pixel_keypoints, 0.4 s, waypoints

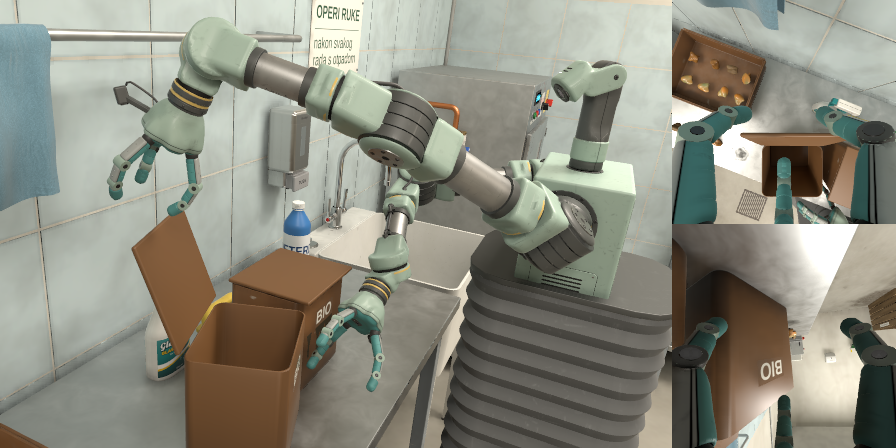R -1 256 1040, -47 72 -51, 57 -19 -80, 138, tips 0 -77 147, 66 39 147, -66 39 147. L -291 -50 859, -50 80 32, -36 -54 76, 82, tips 0 49 147, 42 -24 147, -42 -24 147. Camera 722, 8 -94 -34

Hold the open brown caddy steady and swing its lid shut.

R516639493465712498505718496t500502500i498499500m502499500 L342349500306425502313476498t500501500i500500500m500500500
